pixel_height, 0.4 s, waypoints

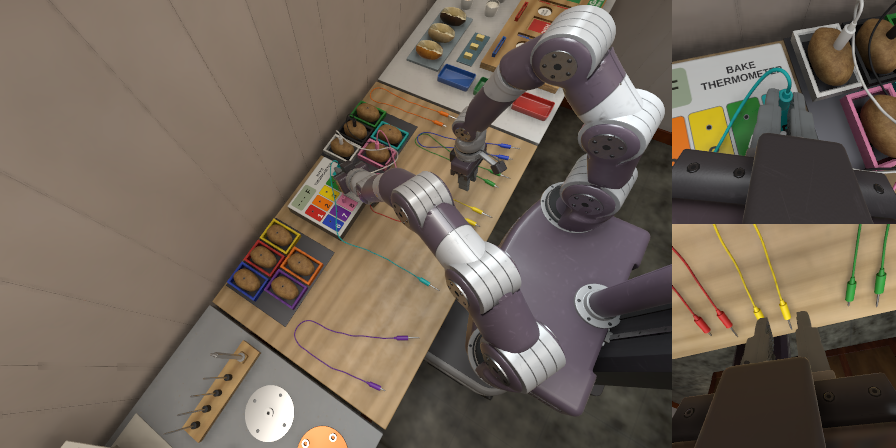R 263 902 487, 16 98 -13, 62 0 78, 26. L -96 938 571, -41 63 66, 85 0 52, 12. Base. Camera 1017, -11 92 38, 99 12 0

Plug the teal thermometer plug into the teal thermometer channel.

R466180115 L341171065500500500488 B500500500
